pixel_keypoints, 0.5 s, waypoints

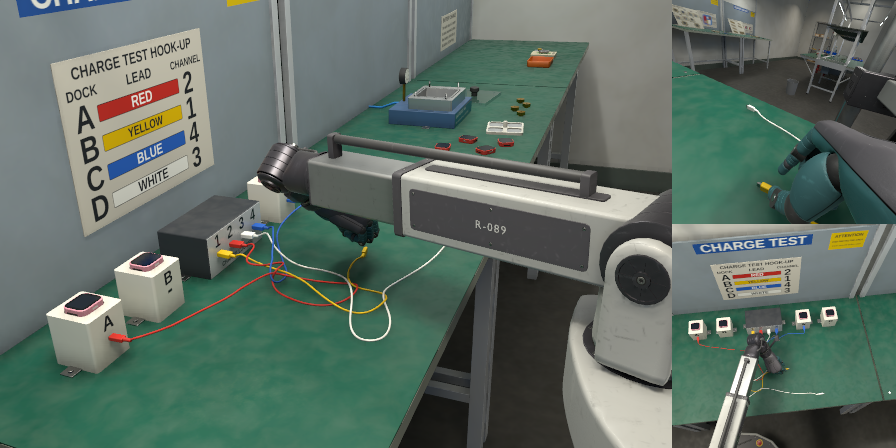R 48 23 1310, 16 64 75, 97 2 -22, 3, tips 15 33 122, 15 65 123, 7 36 87, -9 32 79, -18 32 70. Base. Camera 590, -3 -92 -40

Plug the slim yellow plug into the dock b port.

R511459489513522490528523489t500496500i500501500m500499500r500500499l500500501 B500500500
